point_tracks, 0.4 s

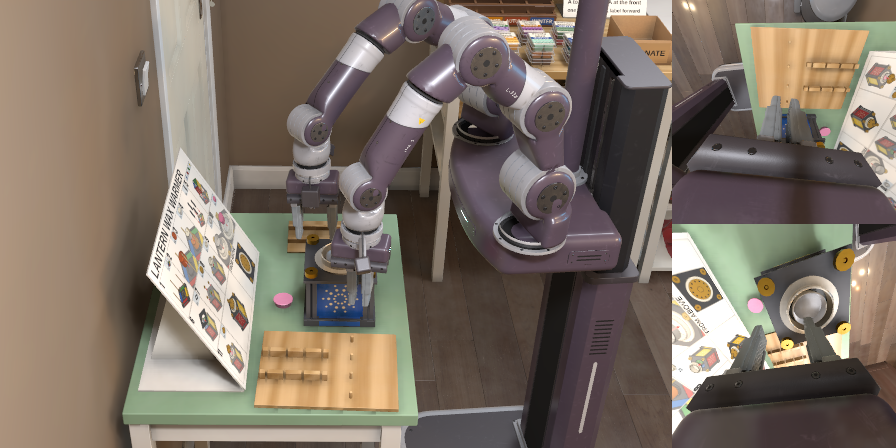R -38 13 1822, 4 85 53, 99 3 -12, 54. L 41 124 1650, -1 82 57, -98 -12 15, 13. Base. Camera 1213, 1 -83 -56
0: (311.6, 175.0, 1.758)
1: (296.1, 229.2, 1.826)
2: (334.1, 230.2, 1.817)
10: (360.4, 238.5, 1.582)
11: (349.4, 293.5, 1.653)
12: (367.9, 295.9, 1.648)
base: (0.000, 0.000, 0.000)

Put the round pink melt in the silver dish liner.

0: (297.6, 175.8, 1.764)
1: (286.3, 227.2, 1.841)
2: (319.6, 234.7, 1.810)
